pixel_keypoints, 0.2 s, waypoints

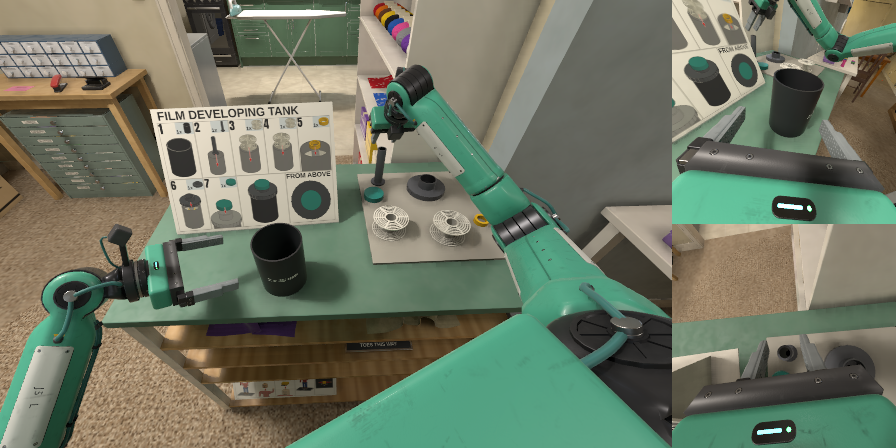R 134 -239 765, -8 17 98, 99 -9 9, 46. L -216 72 529, 84 -15 51, 48 63 -61, 110. Camera 1367, 0 -70 -71

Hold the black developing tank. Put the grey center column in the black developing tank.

R559334498 L315576502397593501381521501
